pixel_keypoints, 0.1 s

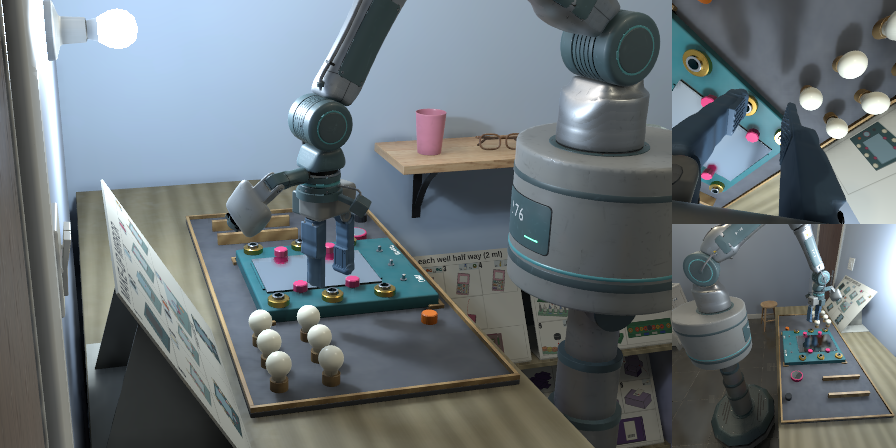R -27 83 1457, -1 94 34, -71 23 -67, 44. Base. Camera 663, 1 -94 -34

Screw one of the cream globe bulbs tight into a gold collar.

R480478486486577491472600480 B500500500
